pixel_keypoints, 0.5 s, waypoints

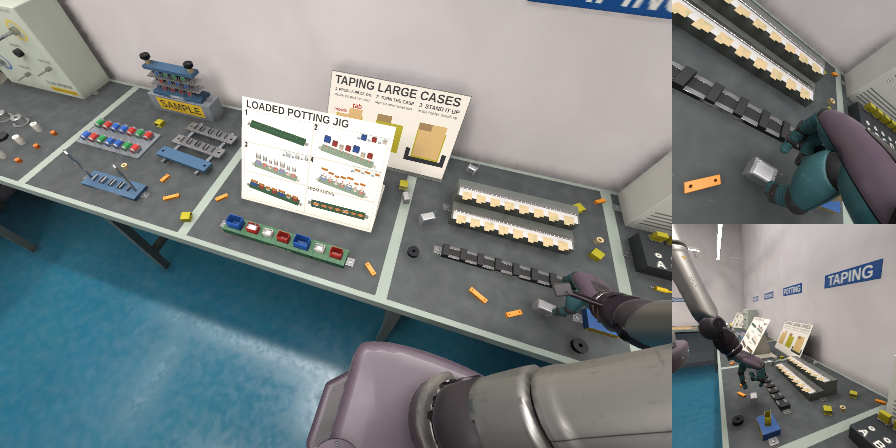R 514 177 684, 0 55 83, 46 -74 49, 22, tips 15 21 124, 15 73 125, 7 43 74, -10 40 66, -21 39 60. Base. Head 20 57. Camera 742, 0 -55 -84

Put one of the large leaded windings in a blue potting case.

R750588533713627531715607525t500500500i500500500m500500500r500500499l500500500 E499500
